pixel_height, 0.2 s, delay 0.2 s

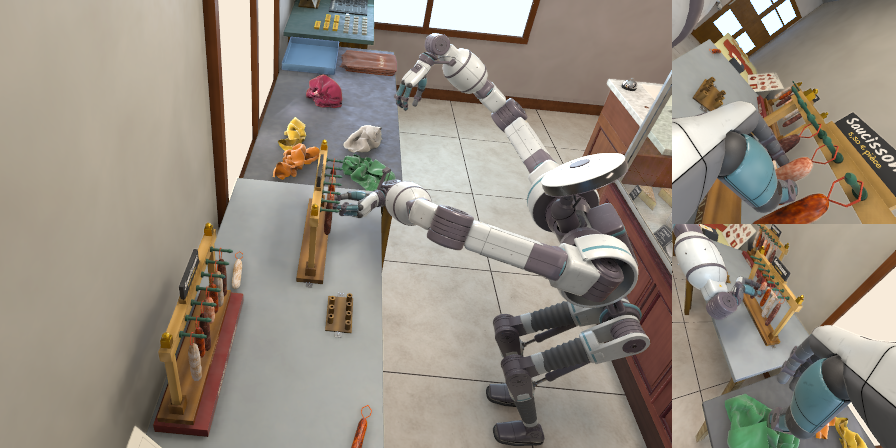R 382 987 2048, -1 100 0, -81 0 -59, 37, tips 22 29 153, 30 87 155, 6 86 154. L 83 1150 1555, -100 0 2, 2 -2 100, 11, tips 22 -34 153, 24 -76 155, 9 -56 79. Base. Camera 1332, 5 62 78, 100 -8 0

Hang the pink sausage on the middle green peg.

R409103344t500500500i500500500m500500500 L332202181500500500502t500501500i500499500m500500500 B500500500
